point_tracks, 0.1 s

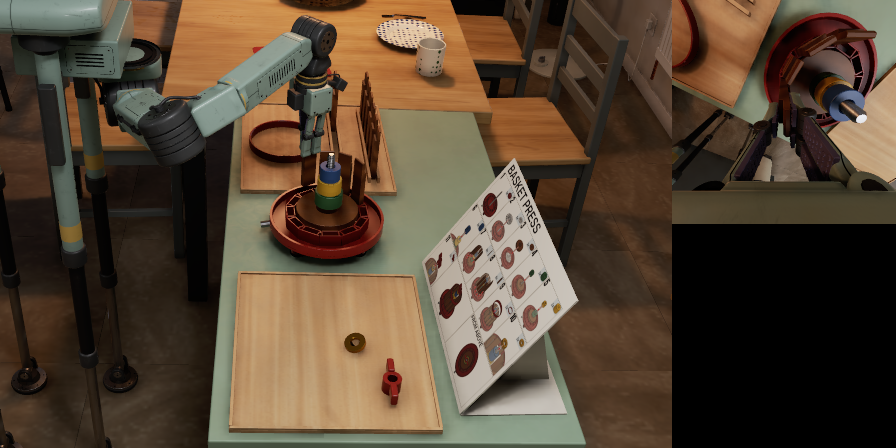R -59 -166 1915, -6 81 59, 57 51 -64, 11. Base. Camera 1187, 7 -80 -59
0: (309.5, 92.9, 1.845)
1: (302.7, 140.5, 1.925)
2: (310.9, 147.2, 1.905)
base: (0.000, 0.000, 0.000)

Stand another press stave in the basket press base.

0: (309.1, 99.5, 1.853)
1: (303.8, 147.7, 1.930)
2: (309.0, 152.1, 1.918)
